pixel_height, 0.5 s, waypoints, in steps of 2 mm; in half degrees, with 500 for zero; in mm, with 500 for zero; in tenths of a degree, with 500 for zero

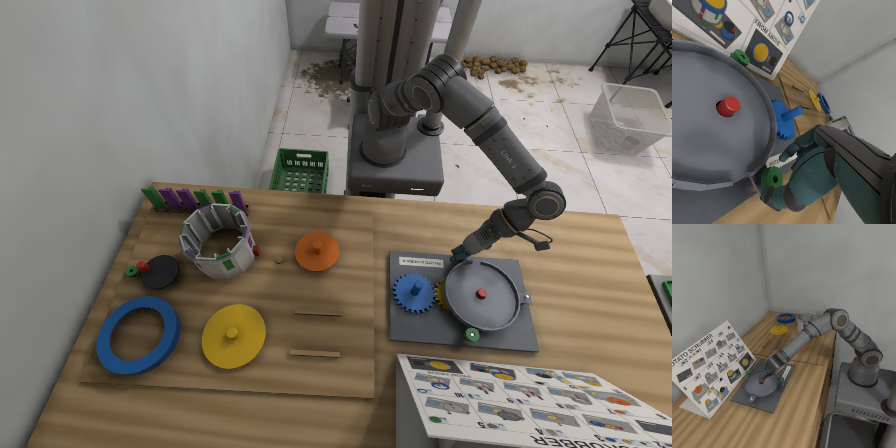R 305 717 360, -10 98 17, -90 -2 -43, 24, tips 12 14 104, 13 64 106, 5 36 62. Base. Camera 1621, 0 85 53, 100 0 0

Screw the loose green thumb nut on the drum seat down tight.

R454261452500500500490t502503500i500500500m500500500 B500500500
